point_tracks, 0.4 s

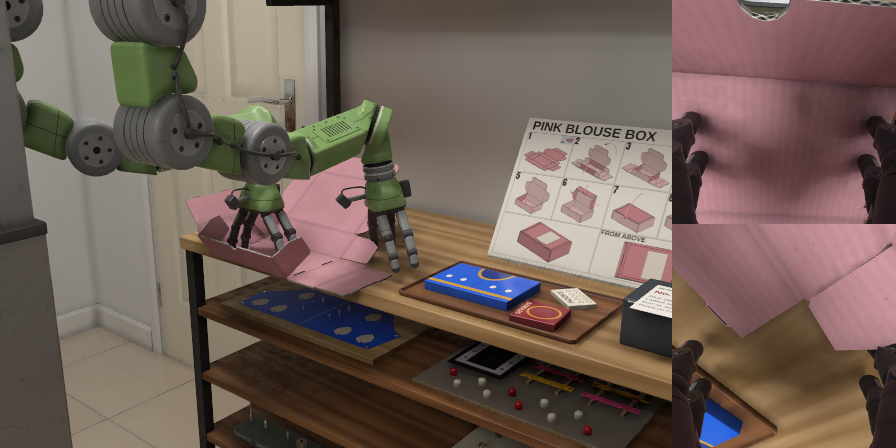R 111 55 1445, 18 95 26, -21 -22 95, 126, tips 18 -74 147, 18 75 146, -18 74 146, -18 -74 147. L -148 58 1518, 2 96 28, -77 -17 62, 126, tips 19 75 147, 18 -75 147, -18 -74 146, -18 75 147. Base. Camera 1266, -1 -96 -28
0: (382.1, 192.2, 1.414)
1: (403.5, 262.0, 1.376)
2: (382.4, 242.2, 1.515)
3: (0.018, -0.074, 0.147)
4: (0.018, 0.075, 0.146)
5: (-0.018, 0.074, 0.146)
6: (-0.018, -0.074, 0.147)
10: (259.7, 194.2, 1.484)
11: (237.8, 244.8, 1.563)
12: (288.6, 258.5, 1.473)
13: (0.019, 0.075, 0.147)
14: (0.018, -0.075, 0.147)
15: (-0.018, -0.074, 0.146)
16: (-0.018, 0.075, 0.147)
base: (0.000, 0.000, 0.000)

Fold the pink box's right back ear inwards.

0: (365.4, 182.6, 1.400)
1: (386.3, 252.8, 1.362)
2: (366.6, 233.9, 1.501)
3: (0.018, -0.073, 0.147)
4: (0.018, 0.074, 0.147)
6: (-0.018, -0.073, 0.147)
10: (259.2, 201.2, 1.488)
11: (237.2, 251.4, 1.567)
12: (287.7, 265.5, 1.476)
13: (0.017, 0.072, 0.148)
14: (0.018, -0.074, 0.146)
15: (-0.018, -0.075, 0.147)
16: (-0.018, 0.071, 0.148)
